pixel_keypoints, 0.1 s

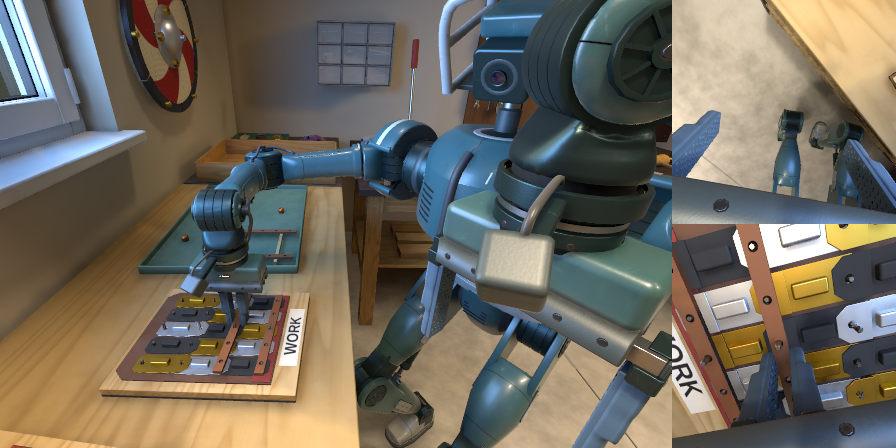R -174 165 585, -1 89 47, -100 -2 2, 13. L 120 107 244, -2 89 46, -58 -39 72, 110. Base. Camera 455, 2 -89 -46

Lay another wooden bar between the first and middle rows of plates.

R392553500414637500389636500 L713501500 B500500500
